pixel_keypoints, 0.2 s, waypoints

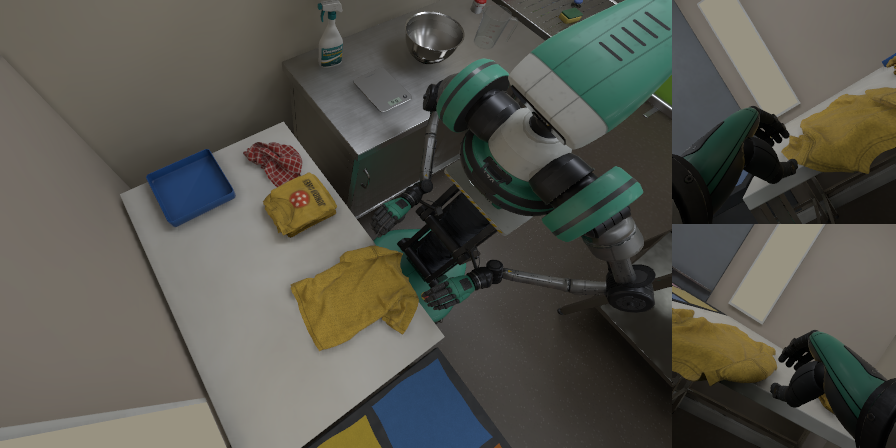R 163 30 1152, -55 76 35, -49 4 -87, 35, tips 15 22 124, 21 72 125, 4 72 125, -12 72 121, -27 74 109. L 303 232 1066, -74 48 47, 55 4 83, 35, tips 15 -22 124, 21 -72 125, 4 -72 125, -12 -72 122, -28 -74 109. Base. Camera 1916, 5 -43 -90

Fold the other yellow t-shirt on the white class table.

R567466495547506486543506493t500500500i500500500m500500500r500500500l500500500 L629583483597604484593607483t500500500i500500500m500500500r500500500l500500500 B500500500
